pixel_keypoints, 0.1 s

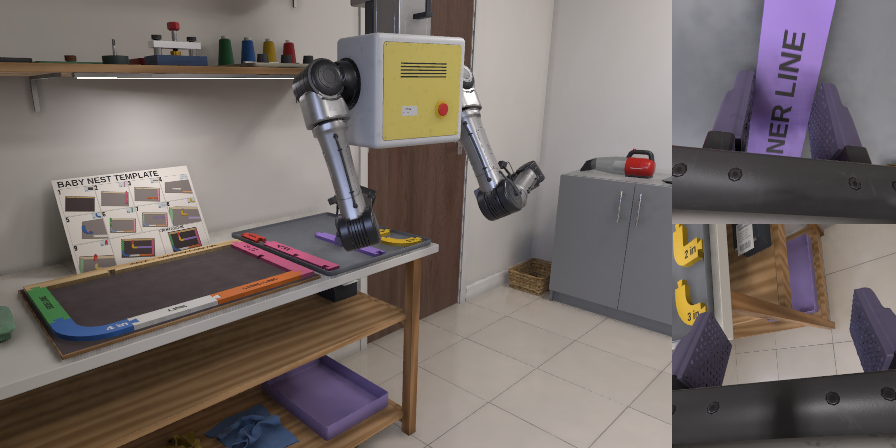R 535 -92 1799, -71 44 55, 68 24 70, 94. L 33 50 1695, -30 77 57, 75 -18 64, 44. Base. Camera 513, -1 -97 -26

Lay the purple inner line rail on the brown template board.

R678436500 L520479500512520493506521508
